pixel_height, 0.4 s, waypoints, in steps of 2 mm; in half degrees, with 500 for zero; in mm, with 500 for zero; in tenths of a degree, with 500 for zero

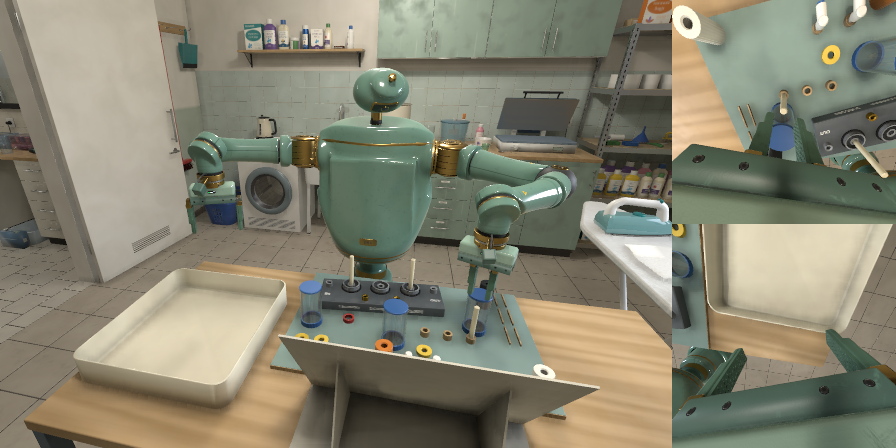R -325 387 874, -1 100 -1, -98 -1 -21, 110. L 332 460 673, 0 100 0, -80 0 60, 28. Base. Camera 1479, 0 40 92, 100 0 0

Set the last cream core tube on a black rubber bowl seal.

R217226546 L474318470499500500500 B500500500
